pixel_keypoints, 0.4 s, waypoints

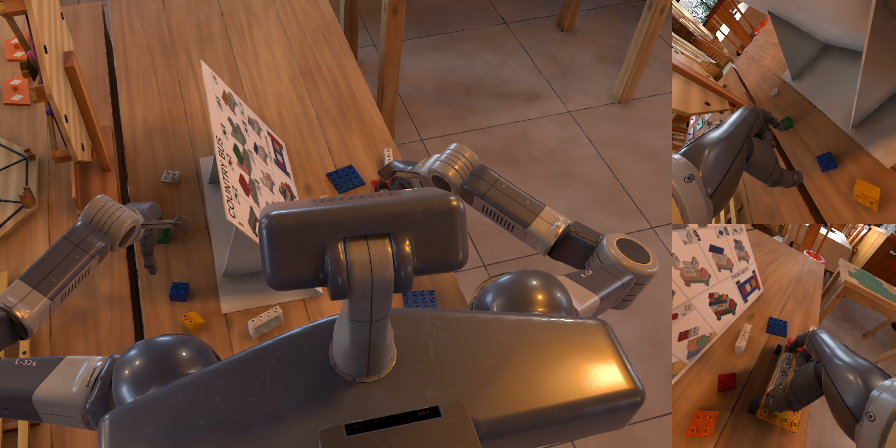R 101 -37 1390, -26 67 70, -23 -75 63, 50, tips 16 2 124, 15 91 125, 6 44 65, -10 42 57, -22 41 51. L -326 44 1289, 0 64 77, 3 77 -64, 48, tips 15 -3 124, 15 -90 125, 6 -43 74, -10 -40 66, -21 -39 59. Base. Camera 1129, 0 -64 -77

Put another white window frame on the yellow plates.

R572376480556467481545423484t500496500i500503500m500500508r500499507l501498507 L306469500318559499322511501t500500500i500500500m500500498r500499499l501500499 B500500500
